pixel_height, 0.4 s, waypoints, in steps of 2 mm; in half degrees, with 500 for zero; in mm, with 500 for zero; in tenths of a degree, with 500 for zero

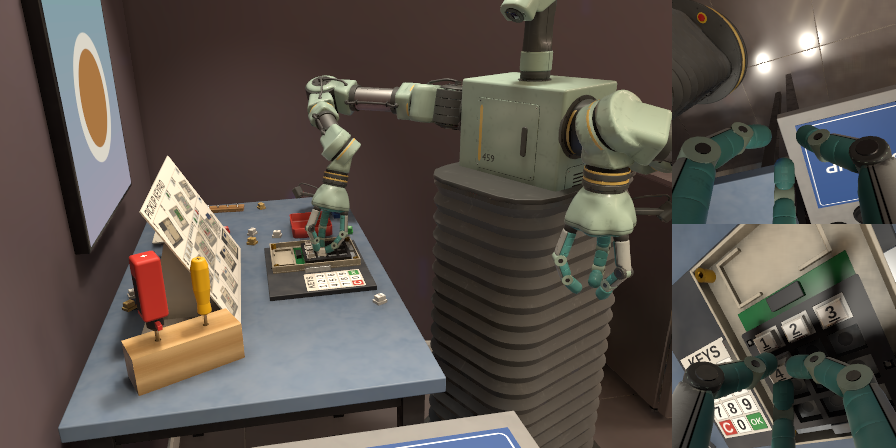R -52 537 1278, -23 94 -26, 73 34 59, 11, tips 0 -15 146, 10 6 145, -13 7 145. L 365 397 767, 0 100 0, 40 0 -92, 25, tips 0 20 147, 18 -10 147, -18 -10 147. Base. Camera 1446, -1 35 94, 100 4 0

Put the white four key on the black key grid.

R321246454510500496489t499514493i491493494m515488490 L590283524500500500499t500500500i500500500m501500500 B500500500
